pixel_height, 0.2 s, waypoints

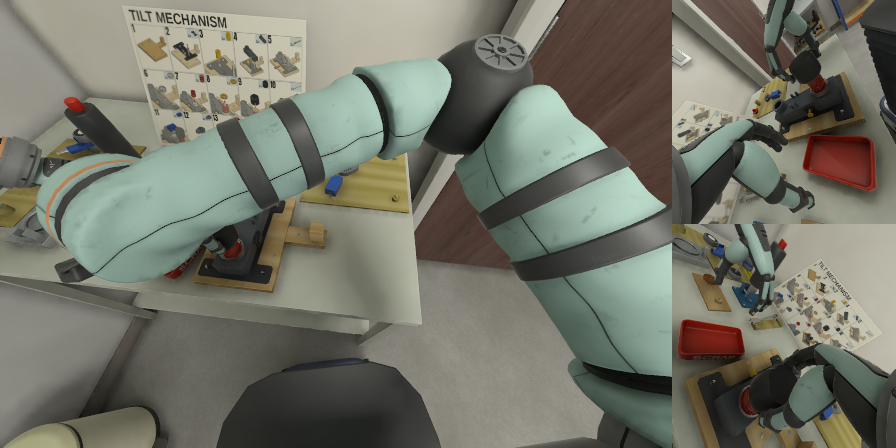R -179 314 181, -1 100 0, -26 0 97, 52, tips 10 6 105, 20 71 105, 5 71 105. L -349 330 231, 0 100 0, -88 0 -48, 65, tips 13 -1 105, 20 -78 106, 5 -78 105. Base. Head -6 42. Camera 440, 3 85 53, 100 -3 0

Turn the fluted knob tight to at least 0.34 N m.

R216230126500499500504t499498500i500502500m500501500 L130208110500500500501t500500500m500500500 B500500500 E500500
